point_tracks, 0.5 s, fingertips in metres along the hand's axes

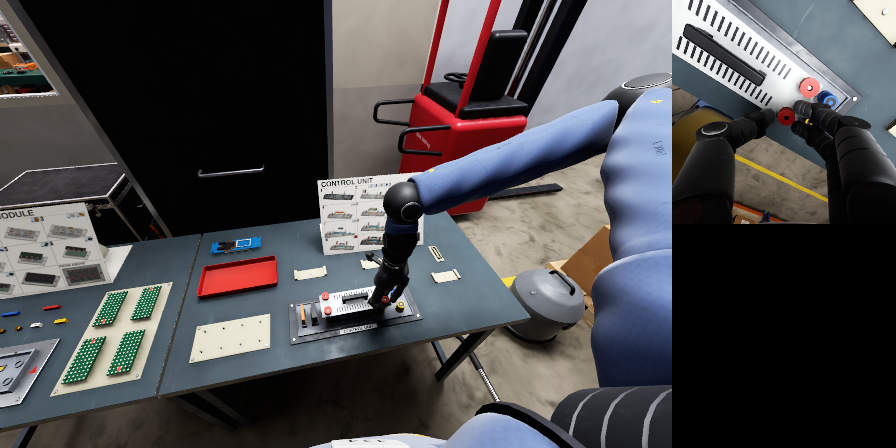R 150 228 753, 1 73 68, 74 -46 49, 20, tips 0 -22 176, 15 21 178, -15 21 178. Base. Head -12 43. Camera 782, 0 -73 -68
0: (389.9, 274.7, 0.671)
1: (380.0, 302.0, 0.743)
2: (388.5, 293.9, 0.763)
3 thumb: (0.000, -0.022, 0.176)
4 index: (0.015, 0.021, 0.178)
5 middle: (-0.015, 0.021, 0.178)
base: (0.000, 0.000, 0.000)
head: (-0.202, 0.749)

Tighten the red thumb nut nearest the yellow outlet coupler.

0: (388.9, 275.1, 0.673)
1: (379.9, 301.1, 0.747)
2: (386.7, 294.7, 0.763)
3 thumb: (0.000, -0.017, 0.176)
4 index: (0.015, 0.016, 0.178)
5 middle: (-0.015, 0.019, 0.177)
head: (-0.204, 0.750)
